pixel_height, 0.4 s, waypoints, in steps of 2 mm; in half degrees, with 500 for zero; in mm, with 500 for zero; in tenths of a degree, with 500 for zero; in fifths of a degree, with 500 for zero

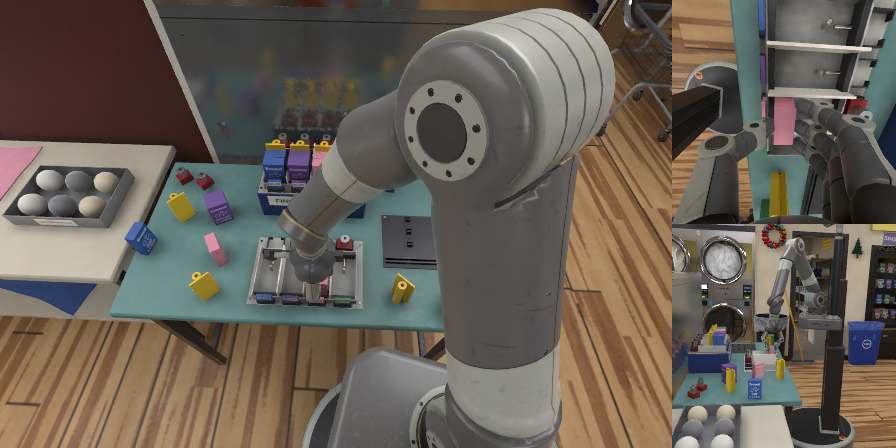R -49 746 339, 1 100 6, 5 -6 100, 22, tips 0 -23 176, 30 23 178, 0 22 178, -30 22 178. Base. Head 15 56. Camera 1704, 0 83 56, 100 0 0

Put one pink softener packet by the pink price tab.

R316278478500500500498t500499500i500501500m500501500r500501500 B500500500
